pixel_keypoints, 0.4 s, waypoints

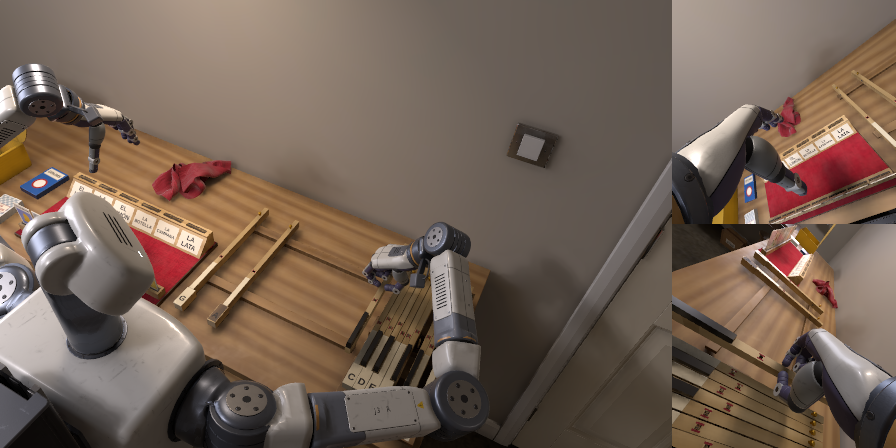R 105 146 1196, -9 71 70, -88 -38 28, 1, tips 17 34 106, 18 57 108, 7 44 69, -10 41 61, -21 40 56. L -475 -152 1119, -6 72 70, -46 60 -66, 96, tips 15 12 123, 21 -106 124, 4 -106 125, -13 -107 122, -28 -104 102. Base. Camera 1031, 6 -71 -70

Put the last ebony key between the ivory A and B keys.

R610577466600630469594627468t500501499i500498499m500500500r500499500l500499501 L265320500 B500500500
